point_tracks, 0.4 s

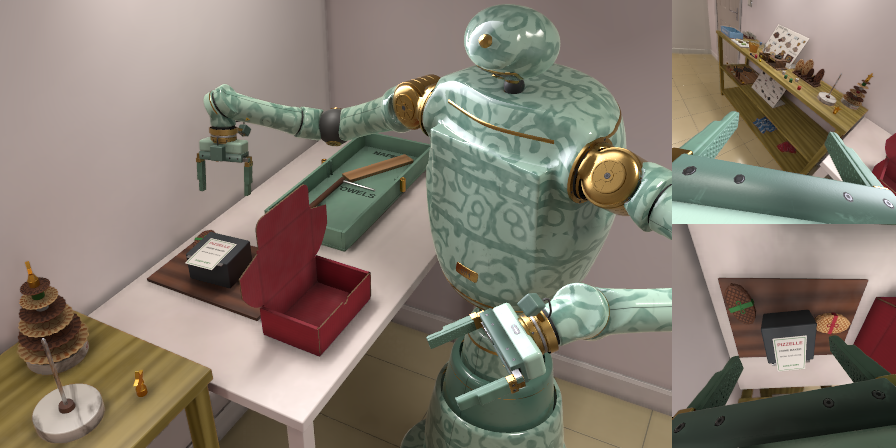R -275 -89 1735, -2 95 31, 96 11 -26, 110. L 164 209 1008, -92 40 2, -23 -56 80, 110. Base. Camera 1048, -4 -84 -54
0: (222.8, 139.2, 1.698)
1: (200.1, 184.6, 1.752)
2: (248.3, 189.6, 1.718)
10: (526.0, 335.3, 1.005)
11: (433.7, 336.9, 1.059)
12: (466.0, 402.8, 0.956)
base: (0.000, 0.000, 0.000)

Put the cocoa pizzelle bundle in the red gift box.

0: (222.7, 139.3, 1.698)
1: (200.0, 184.7, 1.751)
2: (248.2, 189.7, 1.718)
10: (525.9, 335.9, 1.005)
11: (433.6, 337.5, 1.059)
12: (465.9, 403.5, 0.956)
base: (-0.003, -0.013, 0.063)
